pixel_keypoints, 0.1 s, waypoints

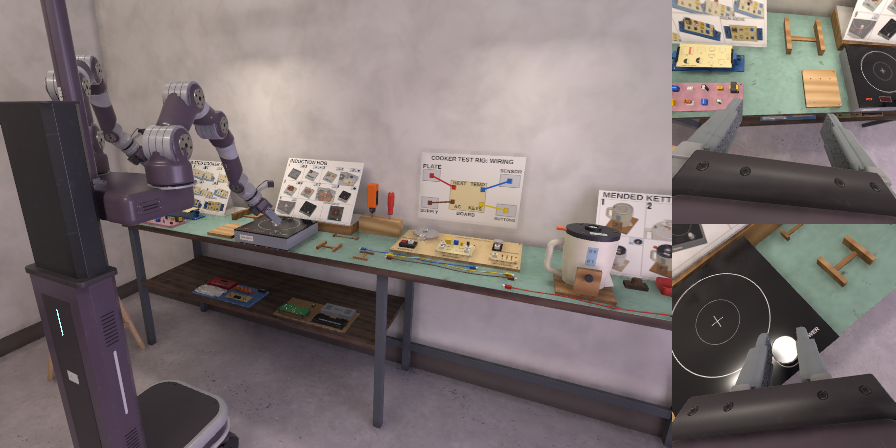R -250 -18 1619, 54 62 56, 55 24 -80, 31. L -762 -238 1671, 44 51 74, 79 17 -59, 94. Base. Camera 575, -1 -96 -29

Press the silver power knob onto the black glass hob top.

R420466501438493493441495509 L299388500329417500315414500 B499501500
